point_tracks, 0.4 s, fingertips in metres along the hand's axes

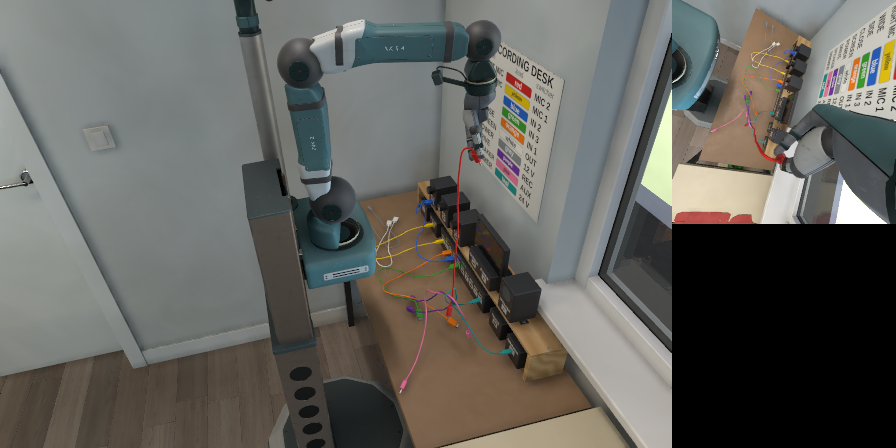R 299 -152 1097, 0 100 2, 28 -2 96, 0, tips 0 39 122, 17 51 125, 7 45 62. Base. Camera 1219, -9 -79 -60
0: (472.4, 98.0, 1.095)
1: (471.8, 152.7, 1.088)
2: (472.0, 153.8, 1.107)
3 thumb: (0.000, 0.039, 0.122)
4 index: (0.017, 0.051, 0.125)
5 middle: (0.007, 0.045, 0.062)
base: (0.000, 0.000, 0.000)

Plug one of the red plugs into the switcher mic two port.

0: (471.9, 89.7, 1.086)
1: (471.5, 144.8, 1.078)
2: (471.5, 146.0, 1.097)
3 thumb: (0.017, 0.056, 0.118)
4 index: (0.020, 0.035, 0.118)
